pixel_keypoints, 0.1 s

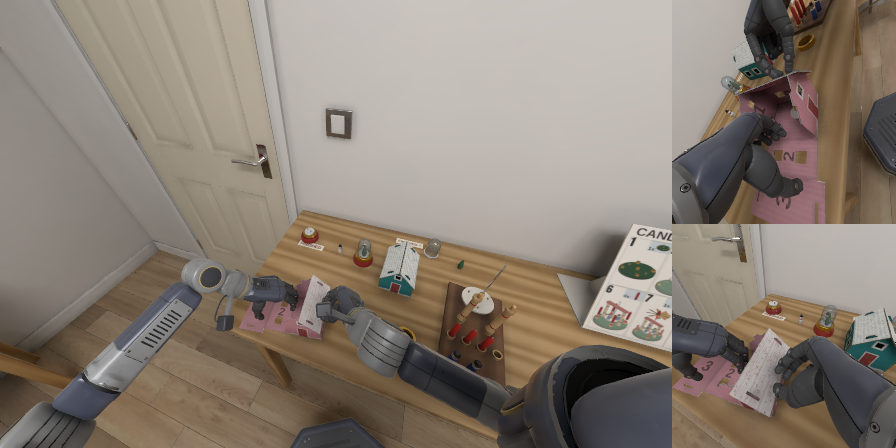R -27 222 570, -55 53 64, 20 -66 72, 11, tips 15 34 124, 24 60 126, 6 60 126, -10 41 66, -21 39 59. L -166 243 626, -1 75 67, -93 23 -28, 71, tips 15 -5 124, 21 -89 125, 4 -92 126, -12 -89 122, -27 -91 109. Base. Camera 1437, 0 -74 -67

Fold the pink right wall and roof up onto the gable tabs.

R517606502487638502490621502t500500500i500499500m500500500r500500500l500500500 L423586501418626511448618491t500500500i500500500m500502500r500500500l500500500 B500500500
